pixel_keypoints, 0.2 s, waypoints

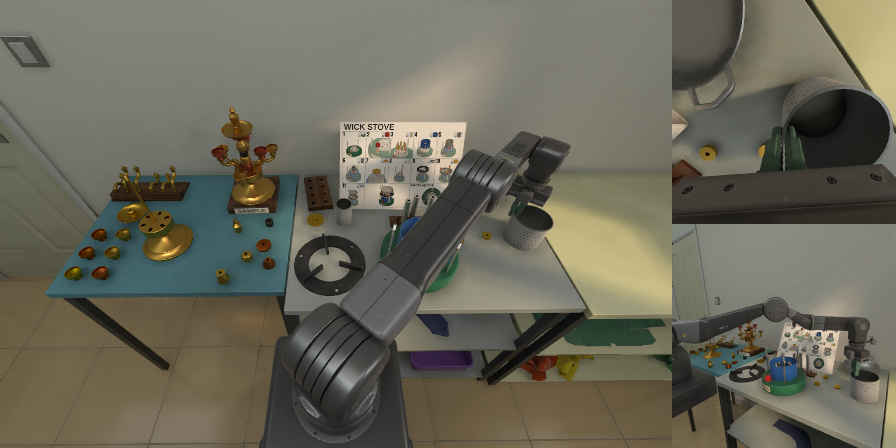R 574 -37 981, 0 67 74, 81 44 -39, 3. Base. Head 0 48. Camera 1575, 0 -67 -75

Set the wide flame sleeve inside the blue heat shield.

R693439499674480497678483501 B500500500
